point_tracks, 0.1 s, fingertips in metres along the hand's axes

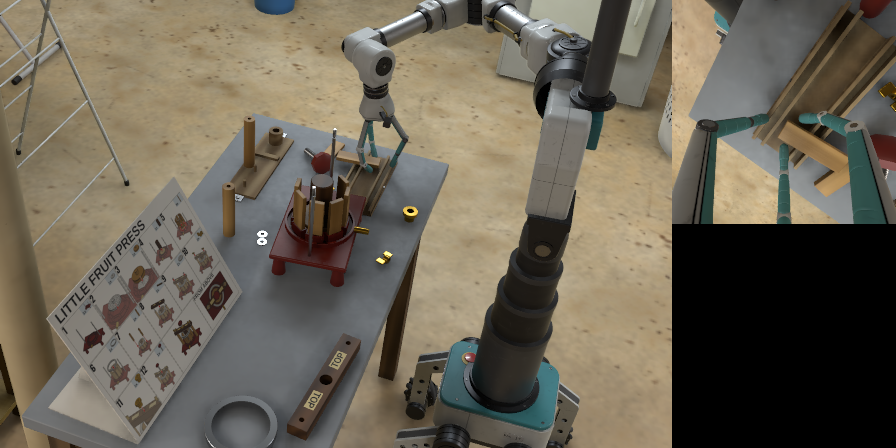R 109 -155 2242, 6 76 64, -97 -11 22, 53, tips 0 -33 199, 29 17 200, -28 16 200. Base. Camera 1378, 7 -75 -66
0: (376.5, 121.6, 2.165)
1: (392.3, 162.8, 2.234)
2: (364.0, 160.1, 2.250)
3 thumb: (0.000, -0.033, 0.199)
4 index: (0.029, 0.017, 0.200)
5 middle: (-0.028, 0.016, 0.200)
base: (0.000, 0.000, 0.000)

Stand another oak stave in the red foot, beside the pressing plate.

0: (376.5, 121.6, 2.165)
1: (391.0, 162.6, 2.235)
2: (365.2, 160.2, 2.250)
3 thumb: (0.000, -0.028, 0.199)
4 index: (0.024, 0.014, 0.200)
5 middle: (-0.023, 0.013, 0.200)
